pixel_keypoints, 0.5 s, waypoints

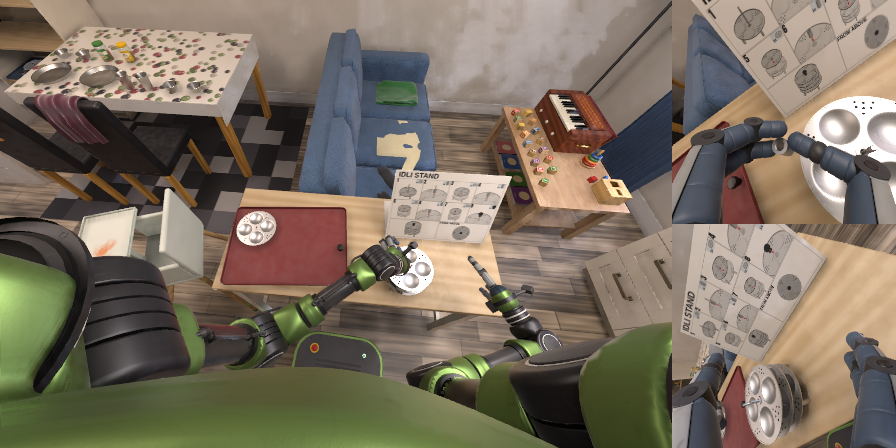R 472 170 816, -8 -43 90, 55 73 40, 126, tips 0 -75 146, 12 74 147, -12 74 147. L 210 74 871, 21 -35 91, 71 70 10, 4, tips 0 12 129, 12 -6 130, -12 -13 130. Base. Camera 971, 0 -49 -87

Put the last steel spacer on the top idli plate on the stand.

R666614500 L581576477580551478578546480t500499499i500500500m500504498 B500500500
